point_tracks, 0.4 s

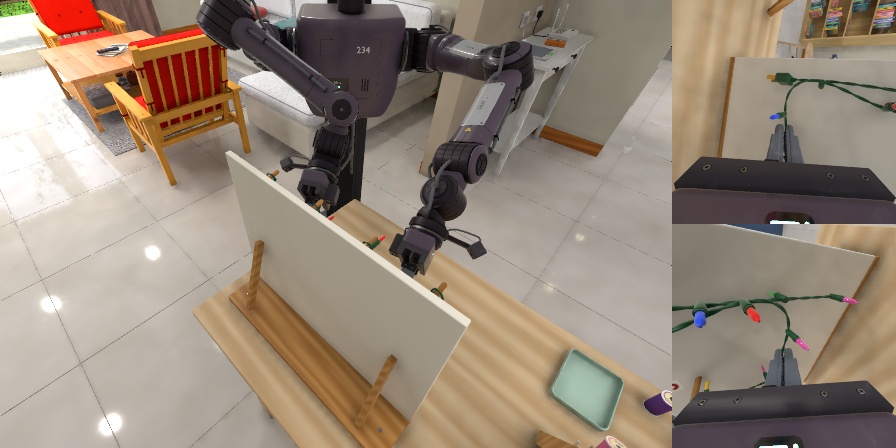R -66 21 671, -27 94 -21, 15 26 95, 1. L 97 135 558, -46 87 -16, -26 -30 -92, 2. Base. Camera 702, 1 -71 -71
0: (319.0, 179.6, 0.696)
1: (301.4, 232.0, 0.661)
2: (303.9, 234.4, 0.681)
10: (421.8, 240.3, 0.577)
11: (391.4, 302.0, 0.548)
12: (392.7, 303.0, 0.568)
base: (0.000, 0.000, 0.000)

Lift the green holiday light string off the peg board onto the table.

0: (320.9, 136.5, 0.631)
1: (301.5, 192.1, 0.596)
2: (304.1, 195.8, 0.615)
10: (437.1, 194.9, 0.511)
11: (403.5, 262.3, 0.483)
12: (404.4, 264.9, 0.502)
